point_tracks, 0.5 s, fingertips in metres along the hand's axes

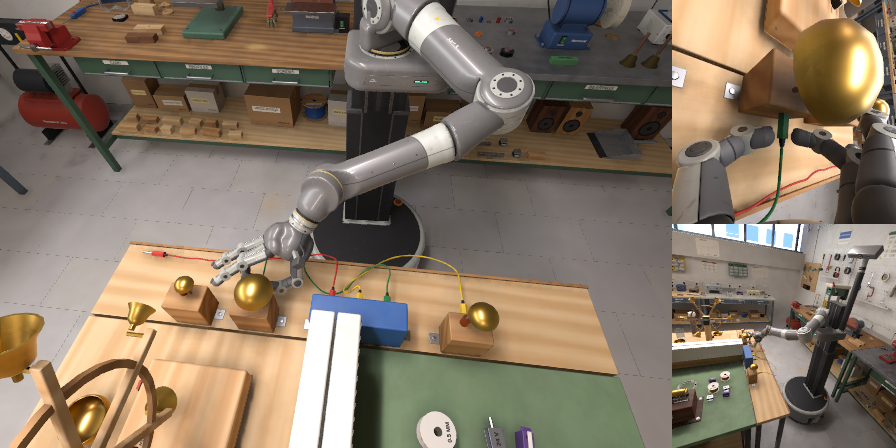R -176 144 768, -56 79 25, -79 -42 -44, 19, tips 0 -24 156, 30 99 174, 0 19 159, -30 103 173. Base. Camera 760, -1 -60 -80
0: (285.8, 245.0, 0.738)
1: (266.2, 288.0, 0.777)
2: (251.2, 282.4, 0.759)
3 thumb: (0.000, -0.024, 0.156)
4 index: (0.030, 0.099, 0.174)
5 middle: (0.000, 0.019, 0.159)
6 ring: (-0.030, 0.103, 0.173)
base: (0.000, 0.000, 0.000)

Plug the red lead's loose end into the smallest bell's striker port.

0: (272.0, 213.1, 0.738)
1: (252.8, 255.5, 0.784)
2: (236.0, 244.9, 0.774)
3 thumb: (0.000, -0.025, 0.157)
4 index: (0.030, 0.124, 0.157)
5 middle: (0.000, 0.024, 0.159)
6 ring: (-0.030, 0.123, 0.158)
